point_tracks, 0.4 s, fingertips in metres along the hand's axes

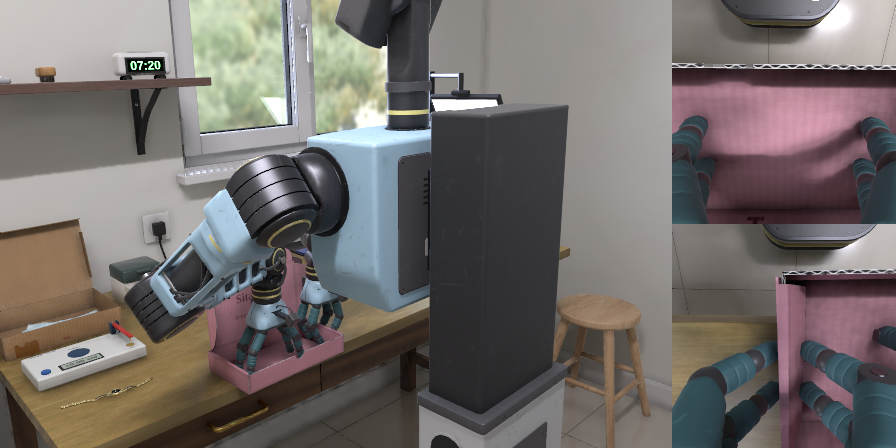R -32 244 1340, 3 97 25, -73 18 -65, 12, tips 19 -9 131, 19 19 131, -19 19 130, -19 -9 131. L -134 280 1239, 3 97 25, -73 19 -66, 112, tips 19 66 131, 19 -66 131, -19 -66 131, -19 66 131. Base. Camera 584, -3 -97 -25
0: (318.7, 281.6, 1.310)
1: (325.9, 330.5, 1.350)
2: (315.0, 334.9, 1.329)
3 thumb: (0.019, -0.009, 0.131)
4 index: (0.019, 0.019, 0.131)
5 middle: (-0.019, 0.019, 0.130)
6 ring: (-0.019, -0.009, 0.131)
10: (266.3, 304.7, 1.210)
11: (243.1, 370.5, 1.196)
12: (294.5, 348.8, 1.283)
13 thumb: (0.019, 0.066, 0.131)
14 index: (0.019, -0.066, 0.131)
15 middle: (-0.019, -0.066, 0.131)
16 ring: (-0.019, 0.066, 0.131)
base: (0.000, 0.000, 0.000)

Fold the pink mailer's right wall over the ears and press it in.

0: (318.2, 281.9, 1.311)
1: (323.4, 331.6, 1.347)
2: (316.6, 334.3, 1.333)
3 thumb: (0.019, 0.013, 0.117)
4 index: (0.019, -0.013, 0.115)
5 middle: (-0.019, -0.013, 0.115)
6 ring: (-0.019, 0.025, 0.108)
10: (266.3, 308.8, 1.211)
11: (245.4, 373.7, 1.201)
12: (292.6, 353.5, 1.281)
13 thumb: (0.019, 0.062, 0.132)
14 index: (0.019, -0.061, 0.133)
15 middle: (-0.019, -0.061, 0.133)
16 ring: (-0.019, 0.060, 0.133)
